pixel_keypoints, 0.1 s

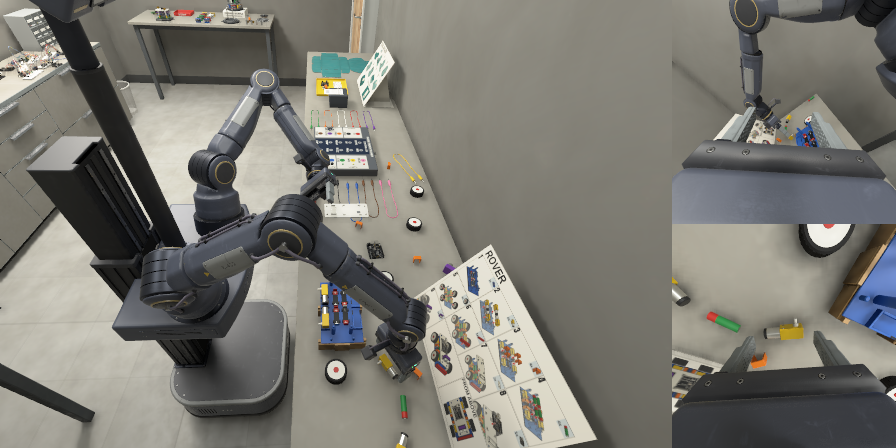R 141 353 792, -4 70 71, -51 -63 59, 84. L -49 -47 870, 6 71 -70, -74 51 45, 80. Base. Camera 853, 4 -70 -71

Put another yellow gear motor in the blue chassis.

R560680525564735523541683521 B500500500
